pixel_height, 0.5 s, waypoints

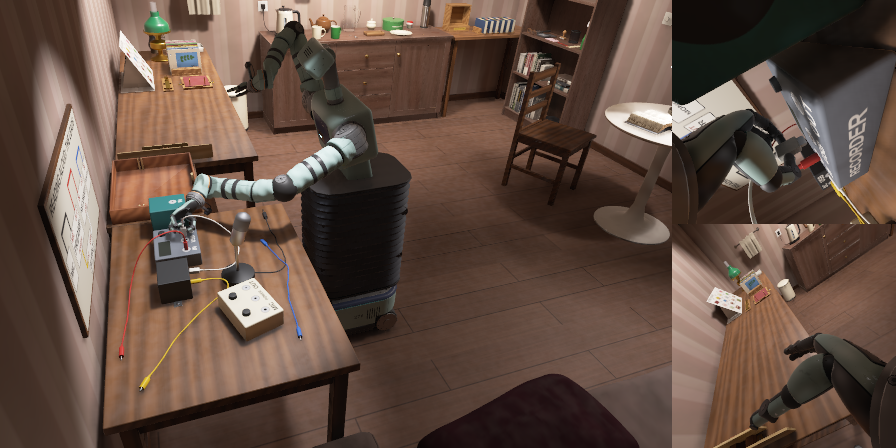R -415 702 2072, -93 36 2, 17 39 90, 81, tips 13 -10 103, 18 89 104, 3 90 105. L -459 914 1307, 31 35 -88, 94 4 34, 6, tips 15 -26 90, 15 -51 92, 5 -38 53. Base. Camera 998, 2 55 83, 100 -4 0

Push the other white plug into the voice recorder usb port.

R232091296t500500500i500500500m500500500 L183234075499506501494t501489495i501509496m500500500 B500500500
